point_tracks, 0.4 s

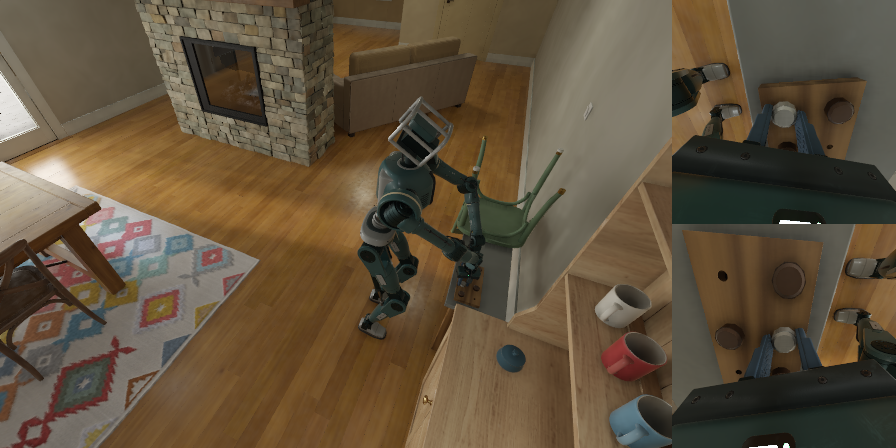R 702 328 1716, 1 73 68, -99 -8 9, 33. L 758 241 1809, 0 73 68, 76 45 -48, 33. Base. Camera 2033, 0 -73 -69
0: (468.6, 268.8, 1.634)
1: (467.3, 283.0, 1.714)
2: (457.5, 282.1, 1.719)
10: (471.7, 250.6, 1.727)
11: (469.8, 266.8, 1.796)
12: (461.1, 262.2, 1.821)
base: (0.000, 0.000, 0.000)

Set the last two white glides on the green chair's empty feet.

0: (472.5, 262.0, 1.594)
1: (469.7, 276.2, 1.677)
2: (462.0, 276.5, 1.676)
10: (474.5, 244.2, 1.691)
11: (471.5, 260.5, 1.763)
12: (464.5, 256.6, 1.784)
